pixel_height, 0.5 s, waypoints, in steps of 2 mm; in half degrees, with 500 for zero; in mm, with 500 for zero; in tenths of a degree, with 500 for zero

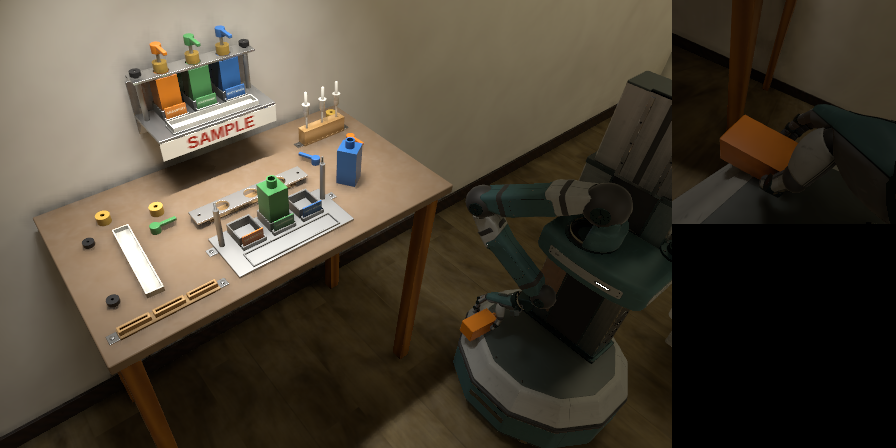R 531 1421 1087, -29 95 -16, -49 0 87, 67, tips 15 7 124, 21 89 125, 4 91 125. Base. Camera 1720, 1 67 74, 100 -2 0

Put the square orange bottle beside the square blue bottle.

R483319144500500500500t500501500i500497500m500496500
